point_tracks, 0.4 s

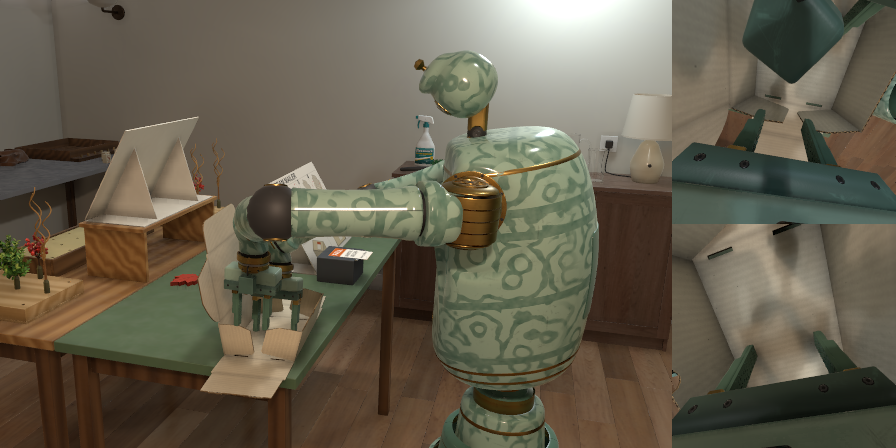R -142 242 1548, -6 100 6, -97 -8 22, 80. L -178 205 1404, -6 96 26, 97 12 -20, 51. Base. Camera 646, 2 -97 -25
0: (277.0, 275.8, 1.541)
1: (294.6, 329.4, 1.537)
2: (253.7, 324.6, 1.560)
10: (252.5, 266.5, 1.373)
11: (266.8, 322.9, 1.397)
12: (234.7, 317.9, 1.411)
base: (0.000, 0.000, 0.000)

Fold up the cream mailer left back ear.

0: (276.7, 279.2, 1.543)
1: (294.3, 332.7, 1.540)
2: (253.5, 327.8, 1.563)
10: (238.3, 268.0, 1.376)
11: (267.6, 320.0, 1.391)
12: (235.9, 323.7, 1.410)
